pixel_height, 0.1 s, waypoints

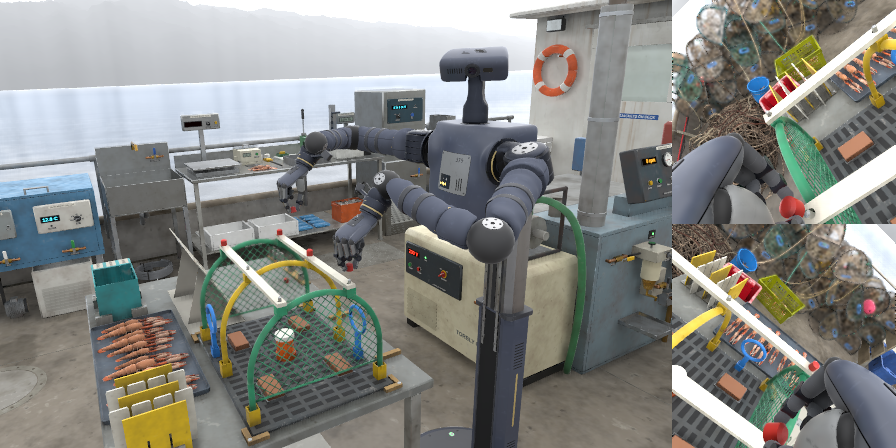R -152 405 1517, 0 100 0, -86 0 -52, 6, tips 16 31 125, 16 60 126, 7 44 68, -10 41 60, -21 40 55. L 18 461 1152, 0 100 0, 88 0 47, 6, tips 16 -31 124, 16 -60 125, 6 -45 64, -10 -42 58, -21 -41 52. Base. Camera 829, -1 29 96, 100 3 0

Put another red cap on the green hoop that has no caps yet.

R291207423500500500494t500504499i500496498m500500499r499501499l500500500 L348268357500500500494t501493498i501507498m500500500r500500500l501500500
